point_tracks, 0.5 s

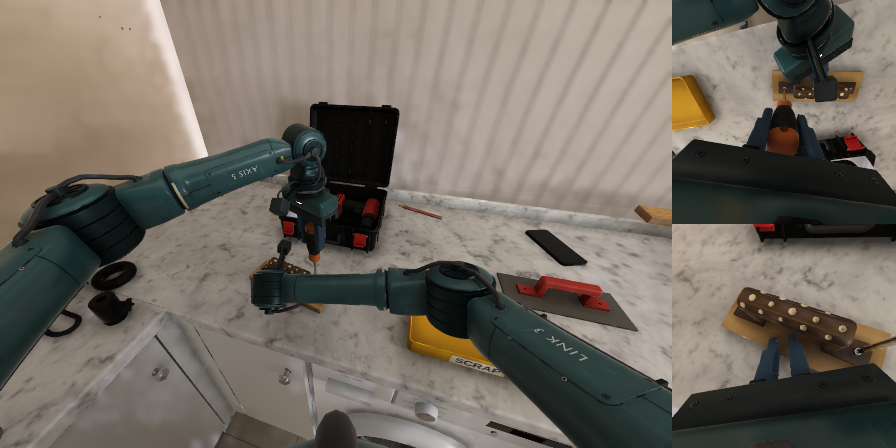R -136 158 632, -9 22 97, 99 -6 11, 14. L -51 37 531, 2 81 58, -75 -37 54, 33. Base. Head 0 35. Camera 529, 0 -82 -58
0: (276.3, 285.5, 0.516)
1: (276.1, 284.5, 0.630)
2: (289.5, 283.4, 0.634)
10: (307.3, 190.8, 0.462)
11: (303.6, 235.0, 0.546)
12: (320.6, 244.8, 0.517)
base: (0.000, 0.000, 0.000)
head: (0.000, 0.619)

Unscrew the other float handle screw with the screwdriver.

0: (277.1, 287.0, 0.520)
1: (276.6, 286.3, 0.634)
2: (290.0, 285.3, 0.638)
10: (307.1, 193.8, 0.467)
11: (308.5, 240.1, 0.542)
12: (314.8, 243.8, 0.531)
head: (0.003, 0.618)
